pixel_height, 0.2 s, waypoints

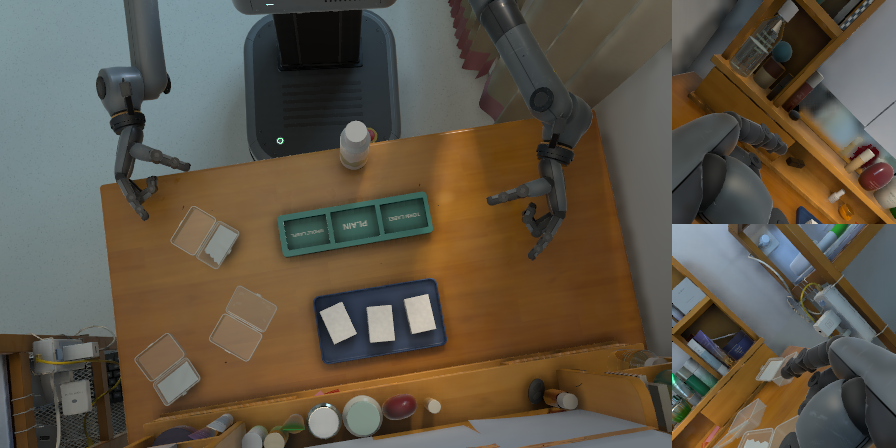R -322 1367 279, 79 11 -60, -61 -1 -80, 72, tips 17 -13 122, 29 105 124, 6 47 85, -13 41 83. L 315 1315 203, -80 18 -57, -59 -8 80, 71, tips 17 13 122, 29 -105 124, 6 -44 75, -13 -40 67. Base. Camera 1449, 0 99 16, 100 0 0

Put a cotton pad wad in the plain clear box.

R162190082500500500499t500500500i500500500m500497491r500499487 L513226134500500500501t500500500i500500500m500500500r500499500 B500500500
